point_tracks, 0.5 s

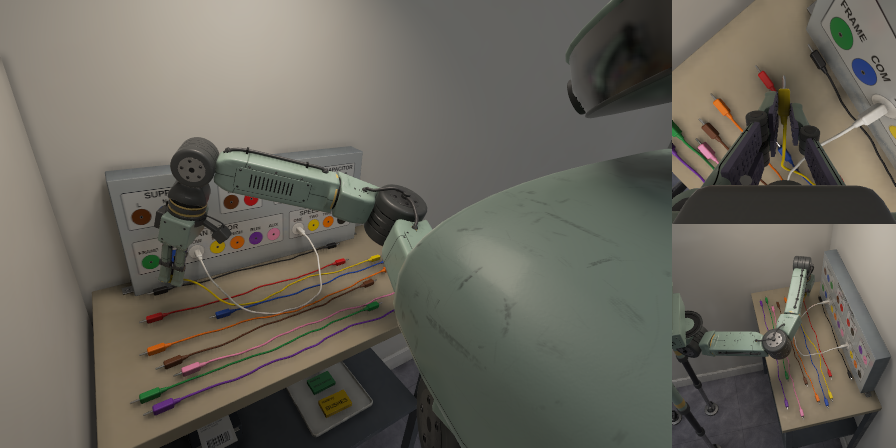R -322 97 694, -36 82 45, 7 -46 89, 12. Base. Camera 529, 7 -89 -46
0: (183.3, 222.3, 0.640)
1: (169.6, 276.3, 0.680)
2: (177.3, 267.0, 0.708)
base: (0.000, 0.000, 0.000)

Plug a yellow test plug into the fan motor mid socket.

0: (210.6, 204.0, 0.676)
1: (202.2, 249.0, 0.741)
2: (210.7, 245.6, 0.755)
